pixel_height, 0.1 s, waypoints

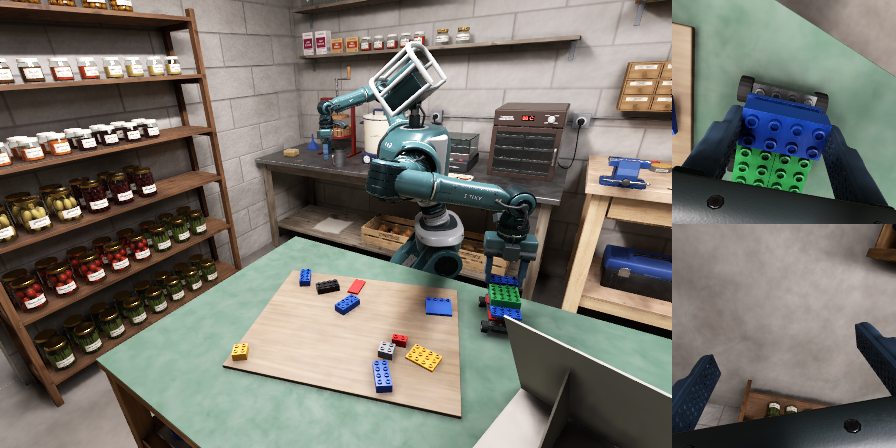R -55 379 1633, 0 100 0, -13 0 -99, 110. L 396 508 738, -1 100 -1, 95 0 -30, 62. Base. Camera 597, -2 41 91, 100 5 0

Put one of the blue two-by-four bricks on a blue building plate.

L502280086501500499490
